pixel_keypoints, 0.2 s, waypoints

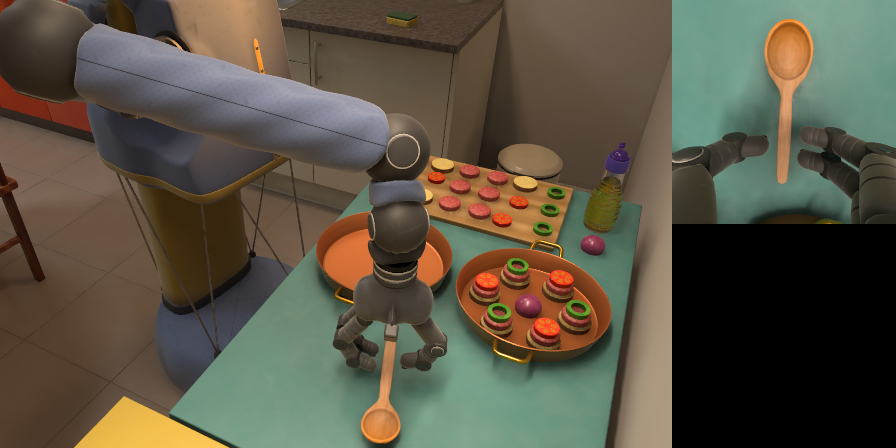R 81 213 903, 0 81 58, -98 -10 15, 34, tips 0 -29 158, 15 27 160, -15 27 160. Base. Camera 729, 0 -81 -59

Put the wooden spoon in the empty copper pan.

R553633509565719509534712508t500501500i500499500m500499500
